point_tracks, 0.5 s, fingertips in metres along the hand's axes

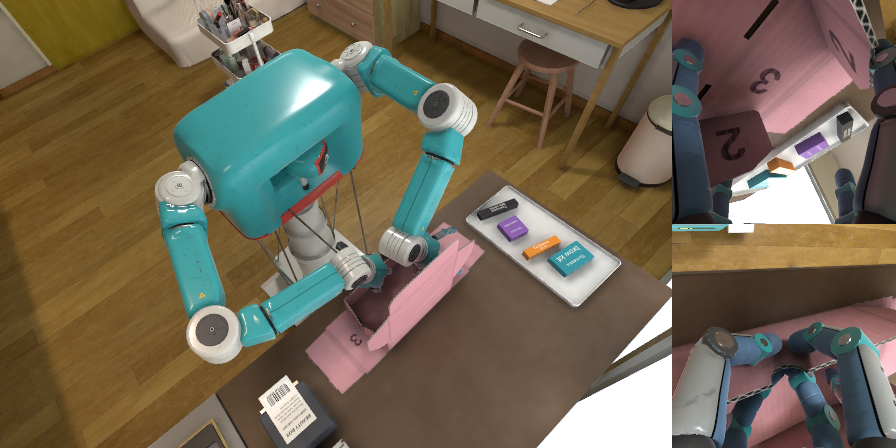R 114 125 1030, 40 15 90, 91 -10 -39, 1, tips 0 -12 120, 14 0 120, 0 2 121, -8 0 113. L 252 74 1020, 55 13 83, -64 -58 51, 126, tips 0 72 123, 73 0 123, 0 -73 123, -73 0 123. Base. Camera 1739, -14 -55 -82
0: (363.8, 269.6, 0.921)
1: (375.8, 272.0, 1.034)
2: (383.5, 271.5, 1.025)
3 thumb: (0.000, -0.012, 0.120)
4 index: (0.014, 0.000, 0.120)
5 middle: (0.000, 0.002, 0.121)
6 ring: (-0.008, 0.000, 0.113)
10: (416.3, 248.4, 0.921)
11: (413.0, 234.9, 1.057)
12: (457.0, 270.3, 0.983)
13 thumb: (0.000, 0.072, 0.123)
14 index: (0.073, 0.000, 0.123)
15 middle: (0.000, -0.073, 0.123)
16 ring: (-0.073, 0.000, 0.123)
base: (0.000, 0.000, 0.000)

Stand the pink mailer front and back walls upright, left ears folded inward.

0: (346.3, 257.5, 0.944)
1: (359.7, 260.5, 1.056)
2: (366.9, 260.1, 1.048)
3 thumb: (0.000, 0.013, 0.099)
4 index: (-0.020, 0.000, 0.090)
5 middle: (-0.001, -0.033, 0.080)
6 ring: (0.007, 0.000, 0.102)
10: (400.5, 240.7, 0.939)
11: (400.0, 229.1, 1.074)
12: (440.1, 262.0, 1.003)
13 thumb: (0.000, 0.070, 0.125)
15 middle: (0.000, -0.072, 0.123)
